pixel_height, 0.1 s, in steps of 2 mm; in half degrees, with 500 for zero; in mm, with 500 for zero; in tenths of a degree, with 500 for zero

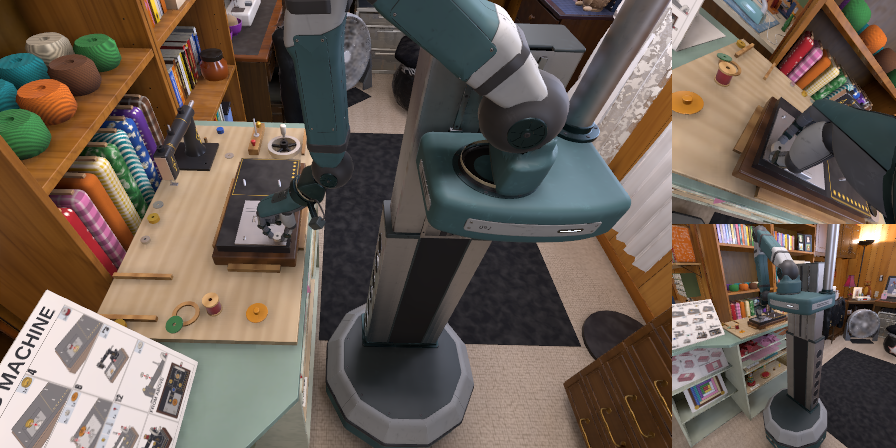R -116 639 526, -2 100 0, -98 -2 20, 6, tips 16 34 124, 15 63 125, 7 45 63. Base. Camera 1606, 2 75 66, 100 -2 0

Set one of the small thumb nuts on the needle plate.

R277234483500500500494t500497500i500503500m500500502 B500500500
